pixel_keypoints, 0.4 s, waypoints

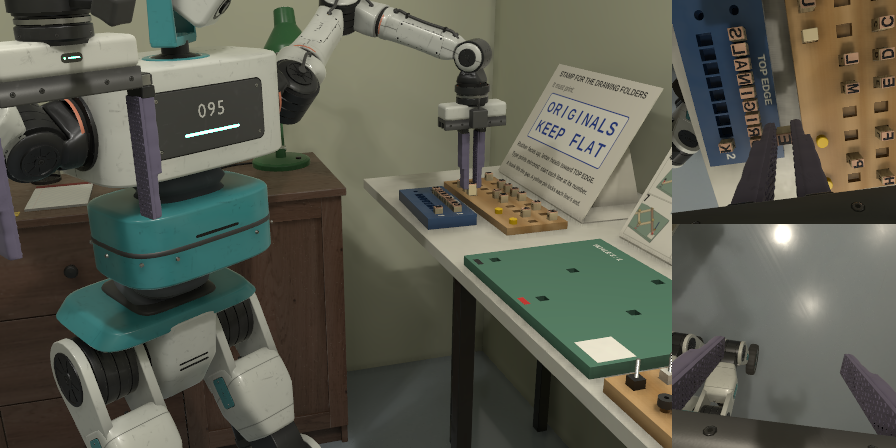R -233 -1 670, 3 94 33, -70 26 -67, 128. L 280 -88 1509, 5 94 34, 98 -11 18, 16. Base. Camera 500, -3 -94 -33

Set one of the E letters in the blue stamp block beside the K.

R229304500318469500170530500 L599356492603441490594442492 B500500500
